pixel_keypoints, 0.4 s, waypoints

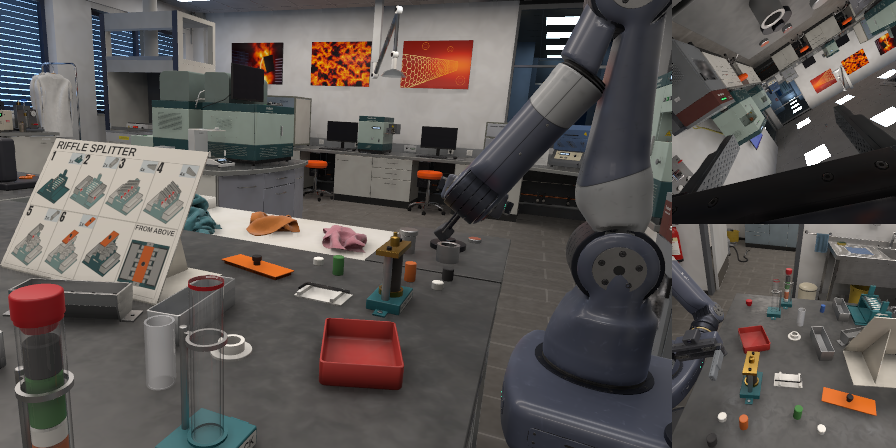R 286 -59 957, 31 -7 95, -89 -37 27, 110. Base. Camera 341, 5 -97 -22

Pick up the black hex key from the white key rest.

R636464502669479502608445501 B500500500
